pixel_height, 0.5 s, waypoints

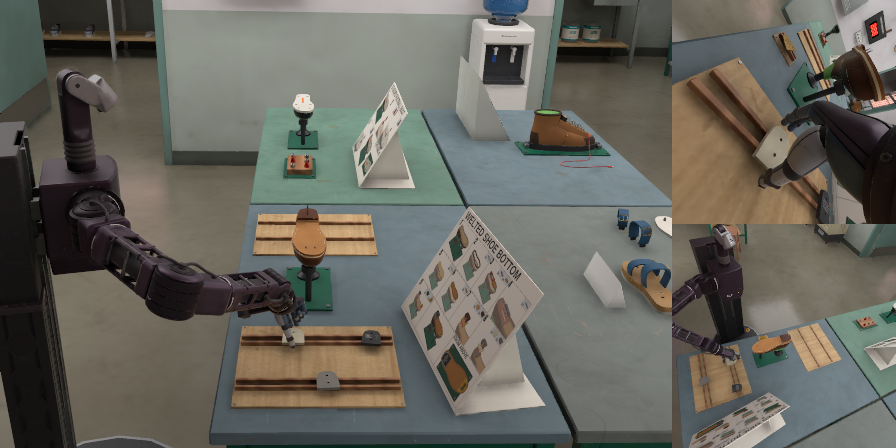R -78 947 1487, 29 96 1, -2 -1 100, 72, tips 13 -3 105, 20 82 106, 6 81 105, -8 34 56, -18 33 50. Base. Camera 970, 1 41 91, 100 -2 0

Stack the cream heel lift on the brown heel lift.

R292334017501501501494t500505500i500496500m500495500r500500500l500500500 B500499500
